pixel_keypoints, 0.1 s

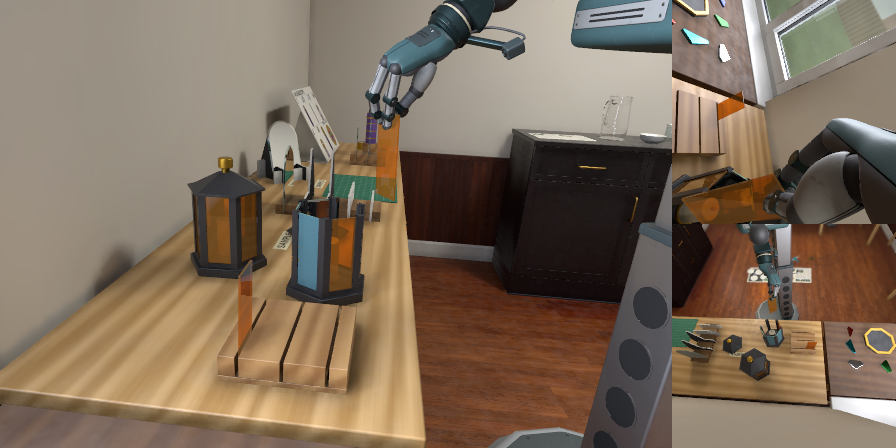R 78 -156 687, -29 79 54, -83 7 -55, 0, tips 16 40 123, 21 51 126, 5 52 125. Base. Camera 1123, 5 -94 -33

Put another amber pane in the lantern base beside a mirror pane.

R582220500556342500546341500t506541473i495467479m500484491 B558502543
